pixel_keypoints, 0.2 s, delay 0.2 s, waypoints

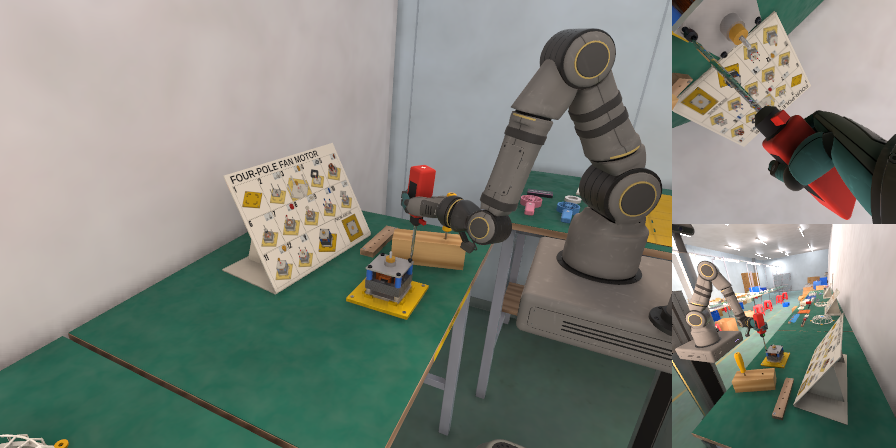R 177 -64 1006, -2 -42 91, -100 -2 -3, 8, tips 12 23 100, 17 48 102, 3 40 104. Base. Camera 577, 1 -92 -40

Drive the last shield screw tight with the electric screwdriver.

R588489501582457501573457501t501520495i500485494m501489494 B499499500
